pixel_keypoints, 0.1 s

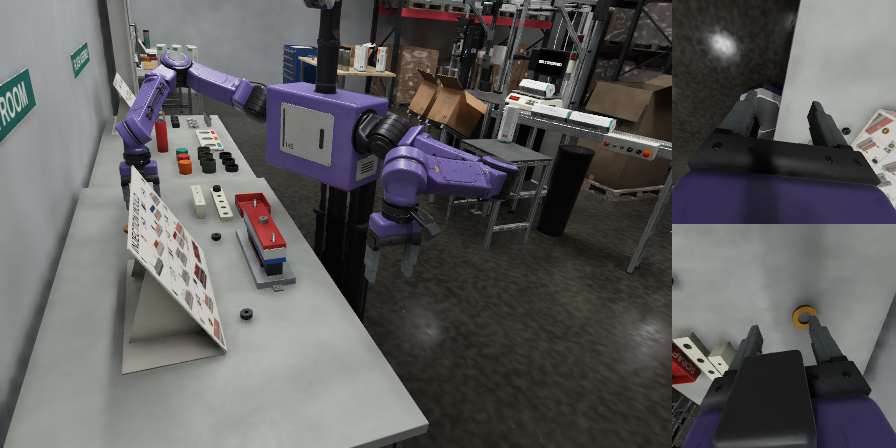R -557 -59 1255, -7 90 43, -93 10 -37, 67. L 106 95 866, -8 90 44, -93 9 -37, 72. Base. Camera 635, 8 -90 -44

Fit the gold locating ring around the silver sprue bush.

R291421520312477519280481519 L560488500 B500500500
